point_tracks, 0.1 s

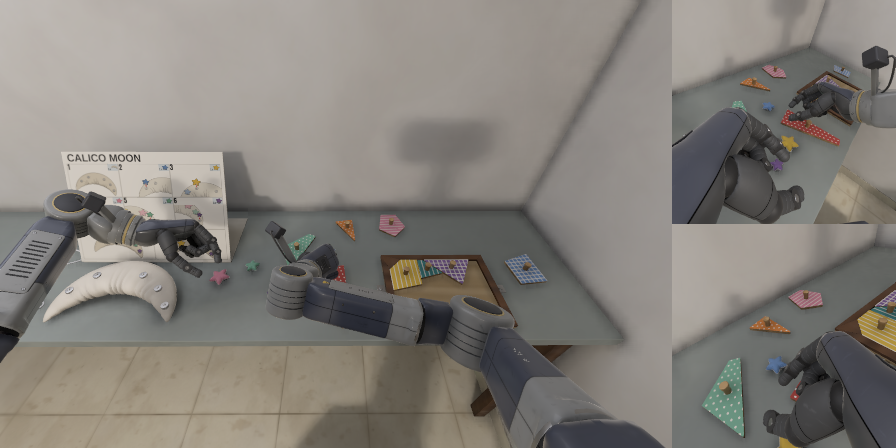R -68 85 672, -40 16 90, 83 -36 43, 17, tips 15 24 125, 15 69 125, 7 44 74, -10 41 66, -22 39 59. L -261 81 556, 62 78 7, -60 53 -60, 17, tips 15 -24 124, 15 -69 125, 6 -44 74, -10 -40 66, -22 -39 59. Base. Head 0 41. Camera 1360, 0 -75 -66
0: (325.1, 255.0, 0.563)
1: (300.5, 260.9, 0.664)
2: (313.8, 254.5, 0.680)
3: (0.015, 0.024, 0.125)
4: (0.015, 0.069, 0.125)
5: (0.007, 0.044, 0.074)
6: (-0.010, 0.041, 0.066)
7: (-0.022, 0.039, 0.059)
10: (166.4, 216.2, 0.548)
11: (197.3, 268.7, 0.545)
12: (213.5, 257.5, 0.567)
13: (0.015, -0.024, 0.124)
14: (0.015, -0.069, 0.125)
15: (0.006, -0.044, 0.074)
16: (-0.010, -0.040, 0.066)
17: (-0.022, -0.039, 0.059)
base: (0.000, 0.000, 0.000)
head: (0.000, 0.721)

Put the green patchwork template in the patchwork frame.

0: (324.7, 254.5, 0.564)
1: (300.2, 260.5, 0.665)
2: (313.5, 254.1, 0.680)
4: (0.015, 0.068, 0.125)
10: (166.2, 216.2, 0.548)
11: (197.2, 268.6, 0.545)
12: (213.3, 257.5, 0.567)
17: (-0.021, -0.039, 0.059)
head: (-0.002, 0.720)
